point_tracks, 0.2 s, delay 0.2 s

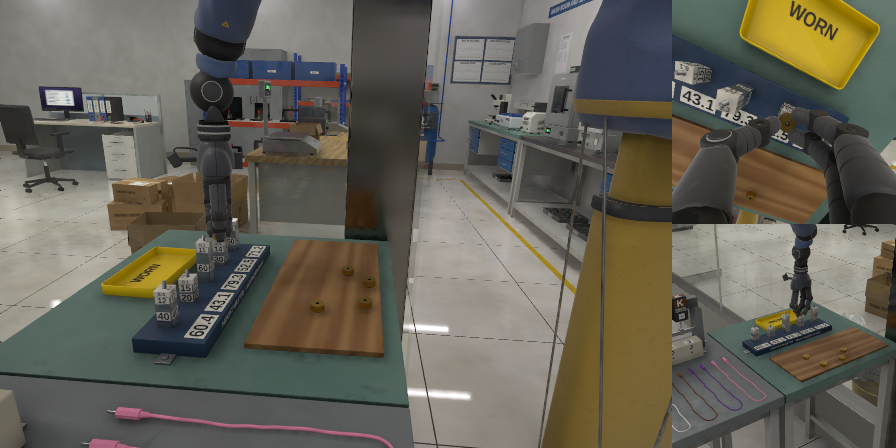R -234 10 831, -3 95 30, -28 -29 91, 10, tips 0 -16 176, 15 18 178, -15 16 177. Base. Camera 373, 3 -95 -31
0: (215.3, 168.7, 0.795)
1: (218.7, 230.4, 0.817)
2: (218.3, 225.8, 0.844)
3: (0.000, -0.016, 0.176)
4: (0.015, 0.018, 0.178)
5: (-0.015, 0.016, 0.177)
base: (0.000, 0.000, 0.000)

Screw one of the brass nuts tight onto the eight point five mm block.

0: (214.6, 169.0, 0.795)
1: (214.1, 229.6, 0.822)
2: (221.1, 227.0, 0.839)
3: (0.000, 0.007, 0.165)
4: (0.015, 0.001, 0.170)
5: (-0.015, 0.000, 0.170)
